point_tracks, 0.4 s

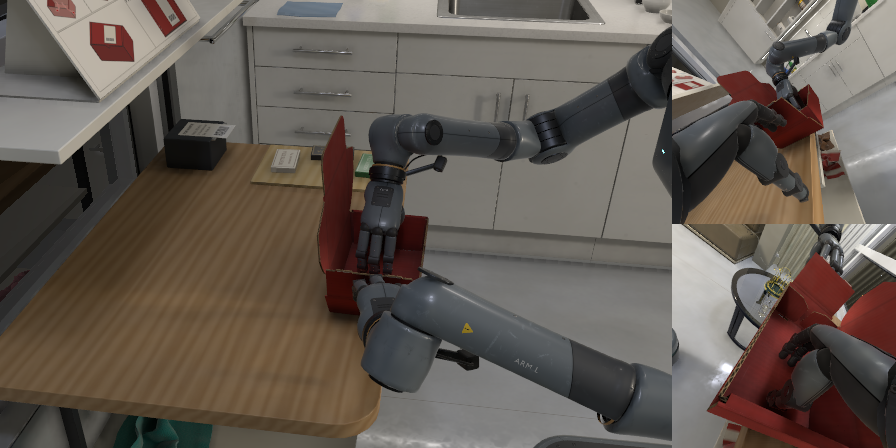R 90 62 1247, -1 85 52, -26 50 -82, 51, tips 17 12 124, 27 82 125, 6 79 125, -16 81 121. L 70 153 992, -5 51 86, 7 86 -51, 96, tips 17 9 123, 29 -102 125, 6 -105 125, -18 -104 121. Base. Camera 1487, 1 -86 -51
0: (388.3, 199.7, 1.184)
1: (388.9, 247.2, 1.276)
2: (380.9, 269.0, 1.217)
3: (0.017, 0.012, 0.124)
4: (0.027, 0.082, 0.125)
5: (0.006, 0.079, 0.125)
6: (-0.016, 0.081, 0.121)
10: (394.7, 294.7, 0.889)
11: (388.6, 369.6, 0.962)
12: (380.1, 293.3, 1.021)
13: (0.017, 0.009, 0.123)
14: (0.029, -0.102, 0.125)
15: (0.006, -0.105, 0.125)
16: (-0.018, -0.104, 0.121)
base: (0.000, 0.000, 0.000)

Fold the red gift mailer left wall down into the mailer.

0: (387.8, 204.5, 1.188)
1: (389.3, 250.2, 1.283)
2: (381.1, 273.2, 1.224)
3: (0.017, 0.013, 0.124)
4: (0.027, 0.086, 0.125)
5: (0.006, 0.078, 0.125)
10: (380.6, 263.8, 0.916)
11: (376.9, 325.2, 0.998)
12: (378.1, 283.3, 1.035)
13: (0.018, -0.024, 0.126)
14: (0.027, -0.081, 0.127)
15: (0.006, -0.092, 0.125)
16: (-0.017, -0.096, 0.121)
